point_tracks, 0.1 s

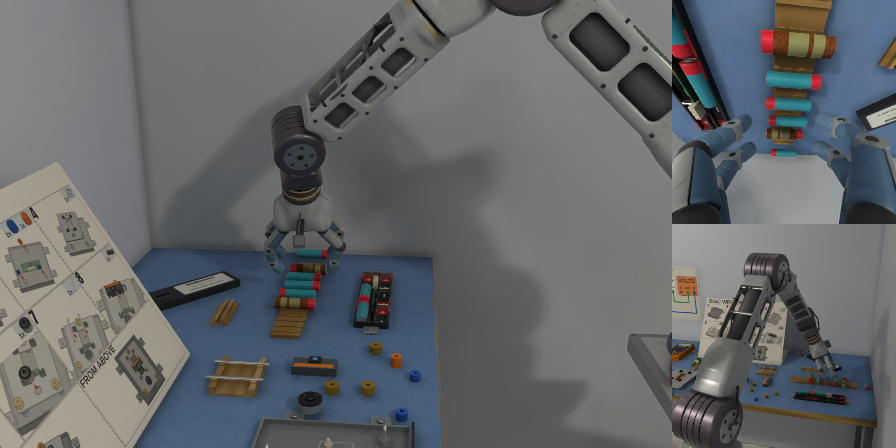R -51 57 1181, 2 70 71, -100 1 1, 70, tips 19 -43 147, 18 43 147, -18 42 146, -18 -42 146. Base. Camera 492, 0 -95 -32
0: (301.4, 205.5, 1.095)
1: (331.6, 256.7, 1.180)
2: (278.3, 257.2, 1.181)
3: (0.019, -0.043, 0.147)
4: (0.018, 0.043, 0.147)
5: (-0.018, 0.042, 0.146)
6: (-0.018, -0.042, 0.146)
base: (0.000, 0.000, 0.000)

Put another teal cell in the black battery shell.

0: (296.4, 209.0, 1.098)
1: (328.8, 259.9, 1.180)
2: (275.9, 258.4, 1.188)
3: (0.019, -0.043, 0.146)
6: (-0.018, -0.043, 0.146)
